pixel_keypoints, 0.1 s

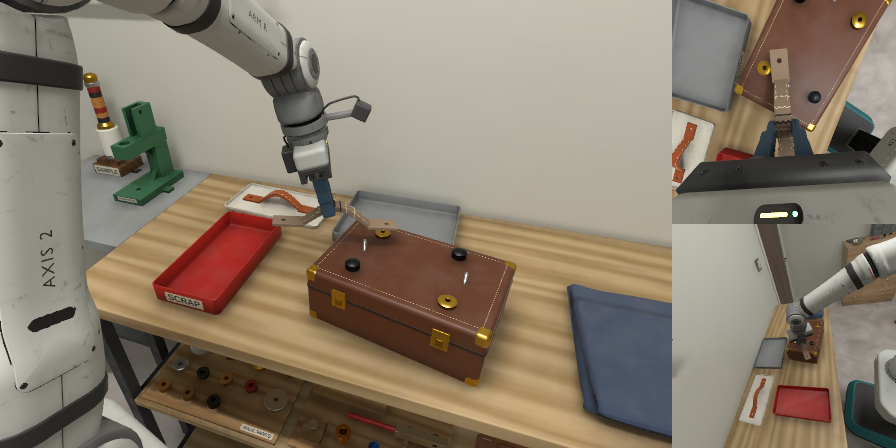R -14 -31 694, 23 82 53, 5 53 -85, 21. Camera 1355, -1 -83 -56

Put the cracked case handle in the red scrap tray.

R452373516469465508471474535
